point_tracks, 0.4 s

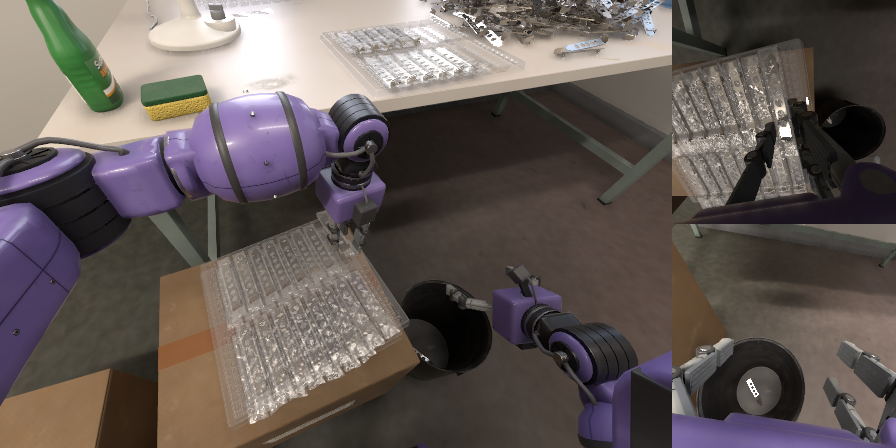R 321 139 609, -9 -14 99, 99 -9 8, 128. L 13 30 550, -6 63 77, 88 -33 34, 24. Camera 983, 0 -62 -78
0: (517.5, 308.6, 0.491)
1: (445.7, 288.0, 0.603)
2: (507.9, 280.8, 0.615)
10: (347.2, 195.9, 0.458)
11: (350.8, 234.0, 0.558)
12: (331.8, 241.5, 0.543)

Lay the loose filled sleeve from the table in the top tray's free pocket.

0: (517.6, 308.6, 0.491)
1: (445.7, 288.0, 0.603)
2: (507.9, 280.8, 0.615)
10: (347.7, 194.5, 0.463)
11: (350.0, 234.5, 0.560)
12: (332.1, 240.9, 0.545)
